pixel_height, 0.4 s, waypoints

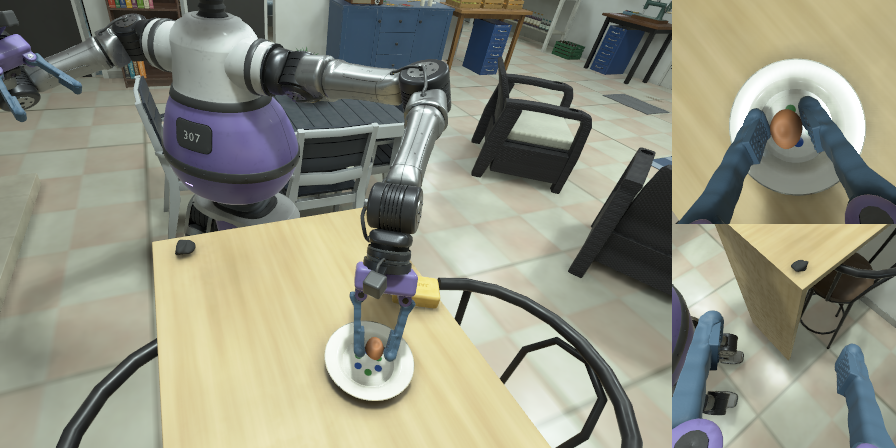R -524 324 742, 72 63 -29, -50 18 -85, 100. L 103 499 350, -5 85 -52, -100 0 10, 28. Camera 552, 5 61 79, 100 -9 0

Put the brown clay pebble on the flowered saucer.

R048099227 L374347050500500500488
